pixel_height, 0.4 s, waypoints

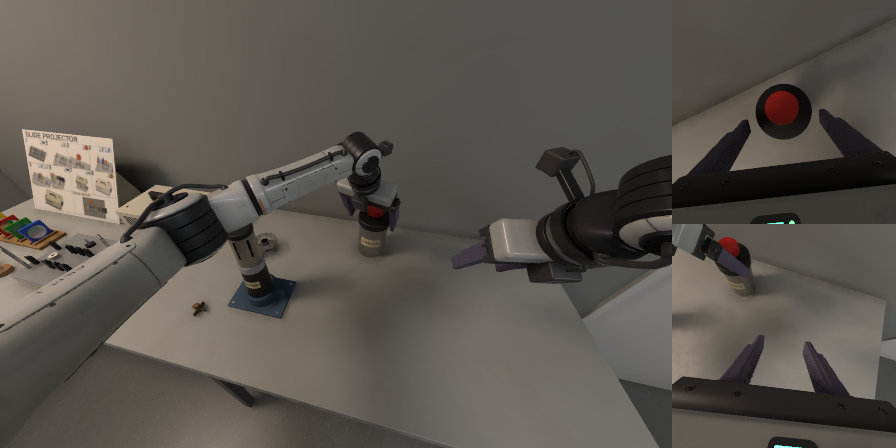R 262 322 259, 3 87 50, 100 0 -7, 66. L 101 407 488, 22 90 37, 86 0 -52, 116. Base. Head 7 41. Camera 553, 0 66 75, 100 0 0

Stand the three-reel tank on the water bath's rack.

R479262231 L369233084512500492500 B500500500
